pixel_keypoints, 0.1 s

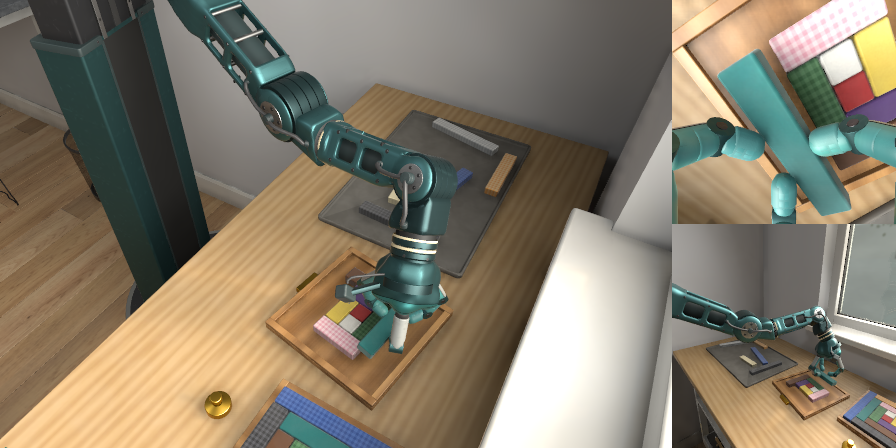R 92 153 780, -4 69 72, 18 -71 68, 33, tips 0 -24 135, 24 14 137, -20 11 136. Base. Camera 1473, 0 -71 -70

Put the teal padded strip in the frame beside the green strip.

R569581506558668512560637499t500501500i494497498m503498499 B500500500
